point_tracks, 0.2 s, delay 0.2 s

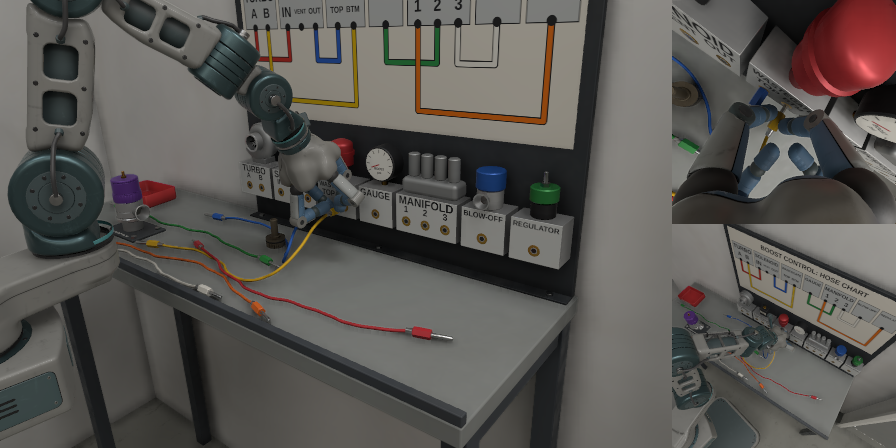R 4 -29 1004, 43 63 64, 67 25 -70, 26, tips 0 -25 161, 2 0 152, 0 20 124, -21 0 124. Base. Camera 431, -5 -93 -36
0: (305.8, 159.0, 0.927)
1: (328.3, 203.7, 1.020)
2: (346.0, 209.8, 0.988)
3: (0.000, -0.025, 0.161)
4: (0.002, 0.000, 0.152)
5: (0.000, 0.020, 0.124)
6: (-0.021, 0.000, 0.124)
base: (0.000, 0.000, 0.000)

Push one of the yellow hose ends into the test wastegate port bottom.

0: (305.6, 159.9, 0.926)
1: (332.1, 203.7, 1.016)
2: (344.2, 207.9, 0.994)
3: (0.000, -0.021, 0.159)
4: (0.000, 0.000, 0.152)
5: (0.000, 0.021, 0.125)
6: (-0.020, 0.000, 0.124)
